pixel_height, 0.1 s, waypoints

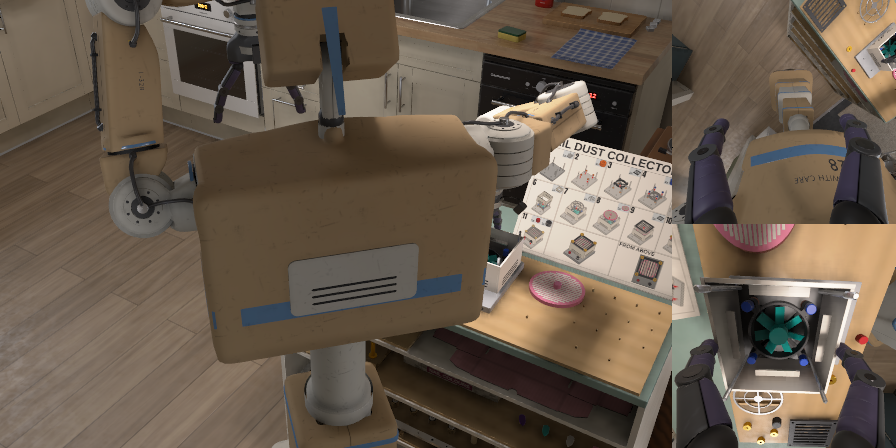R 325 1042 1436, 0 100 -1, -55 -1 -83, 126, tips 0 -83 141, 0 67 146. L -148 589 1225, 0 100 0, 97 0 23, 126, tips 0 75 146, 0 -74 147. Base. Camera 1148, -1 56 83, 100 2 0

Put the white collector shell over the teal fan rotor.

R482243106500500501472t500508504i500487503 L259110558 B499500500
